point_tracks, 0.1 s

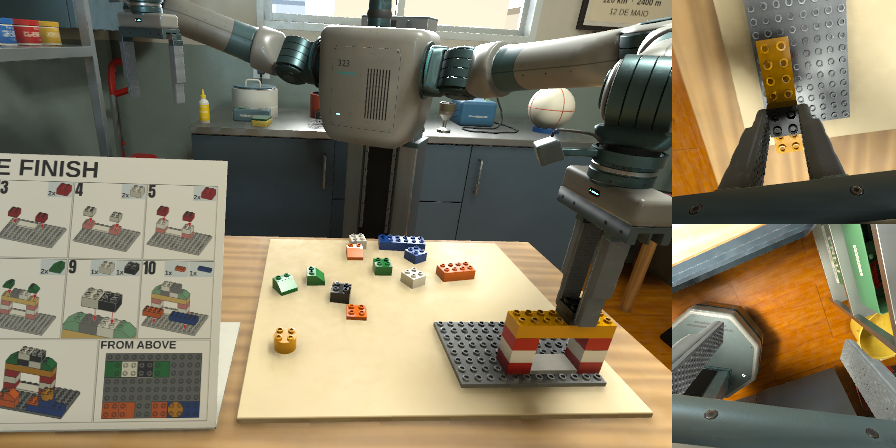R -408 -292 953, -5 92 39, -90 -22 39, 128. L 303 104 529, -5 92 40, -6 -40 91, 30. Base. Camera 399, 5 -92 -39
0: (148.5, 36.1, 0.906)
1: (179.6, 97.3, 0.925)
2: (131.8, 90.9, 0.982)
10: (605.3, 218.0, 0.481)
11: (564.9, 294.8, 0.552)
12: (588.4, 318.0, 0.506)
base: (0.000, 0.000, 0.000)

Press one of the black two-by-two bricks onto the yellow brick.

0: (148.5, 36.3, 0.906)
1: (179.6, 97.4, 0.925)
2: (131.8, 91.0, 0.982)
10: (604.6, 220.1, 0.483)
11: (566.9, 299.1, 0.548)
12: (584.7, 316.8, 0.513)
